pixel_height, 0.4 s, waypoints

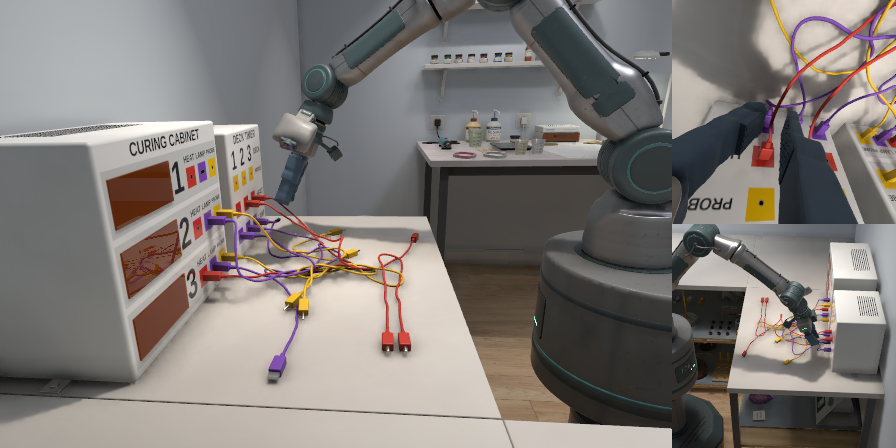R -119 214 891, -39 91 -14, -7 -18 -98, 21. Base. Camera 314, -1 30 96, 100 3 0

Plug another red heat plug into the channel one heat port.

R280213064500500500500 B500500500
